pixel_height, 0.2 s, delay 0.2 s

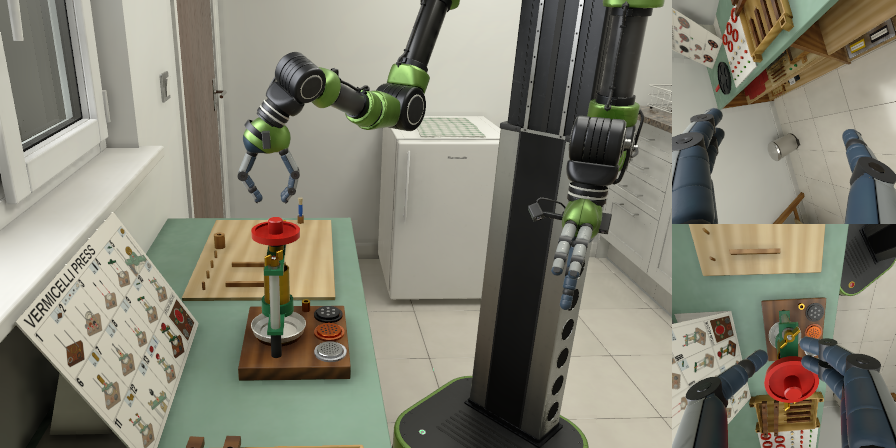R -125 381 1113, 5 100 -4, 100 -4 9, 35, tips 0 -26 145, 12 26 146, -12 26 147. L 364 425 819, -34 70 -63, 33 71 62, 126, tips 0 75 145, 12 -74 147, -12 -74 147. Base. Camera 683, 0 37 93, 100 -1 0

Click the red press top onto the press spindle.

R272188275498526499501t500499500i500501500m500501500 L566284258500500500500m500499500 B500500500
